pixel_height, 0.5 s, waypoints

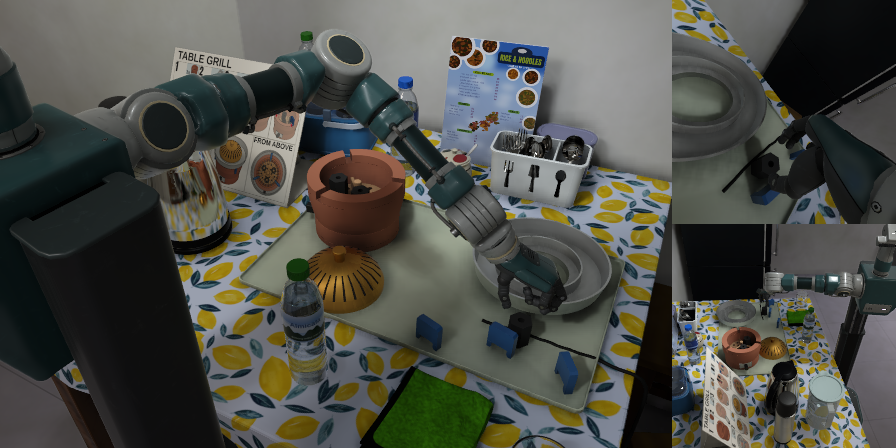R 297 749 742, 0 100 -1, 99 0 -13, 46, tips 15 16 124, 24 78 125, 6 78 125, -10 40 66, -22 39 60. Base. Camera 845, -3 60 80, 100 4 0

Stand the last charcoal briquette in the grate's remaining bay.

R525309082501499499501t500500500i500500500r500500500l500500500 B500500500
